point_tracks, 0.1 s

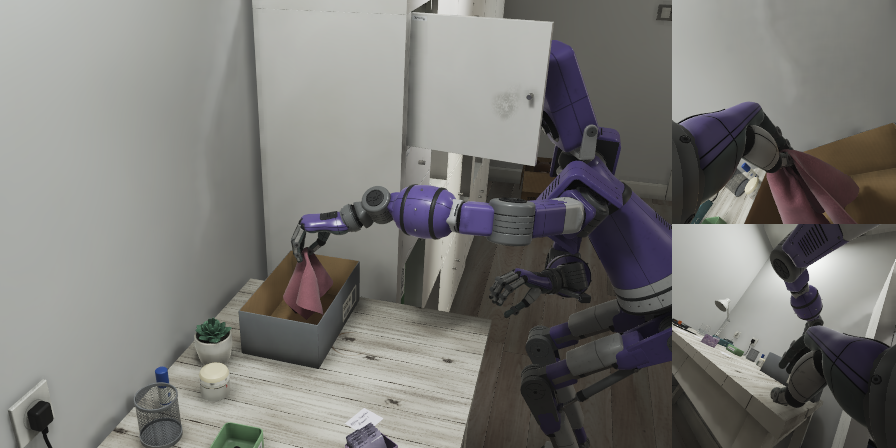R 407 199 1658, -73 67 -10, -55 -67 -50, 32, tips 15 23 124, 21 70 125, 4 70 125, -13 71 121. L -82 68 1606, -44 81 38, 90 40 20, 0, tips 15 -36 125, 21 -48 125, 5 -47 126, -12 -47 122. Camera 947, -1 -90 -43
0: (538.2, 271.8, 1.671)
1: (507.9, 312.1, 1.671)
2: (498.7, 298.8, 1.645)
3: (0.015, 0.023, 0.124)
4: (0.021, 0.070, 0.125)
5: (0.004, 0.070, 0.125)
6: (-0.013, 0.071, 0.121)
10: (322.5, 210.1, 1.561)
11: (304.0, 253.7, 1.608)
12: (296.3, 250.4, 1.604)
13: (0.015, -0.036, 0.125)
14: (0.021, -0.048, 0.125)
15: (0.005, -0.047, 0.126)
16: (-0.012, -0.047, 0.122)

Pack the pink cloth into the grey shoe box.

0: (538.2, 271.8, 1.671)
1: (507.9, 312.1, 1.671)
2: (498.6, 298.7, 1.645)
4: (0.021, 0.071, 0.125)
6: (-0.013, 0.070, 0.121)
10: (320.4, 222.8, 1.574)
11: (304.5, 266.6, 1.622)
12: (296.7, 263.6, 1.618)
13: (0.020, -0.076, 0.104)
14: (0.018, -0.027, 0.114)
15: (0.005, -0.036, 0.119)
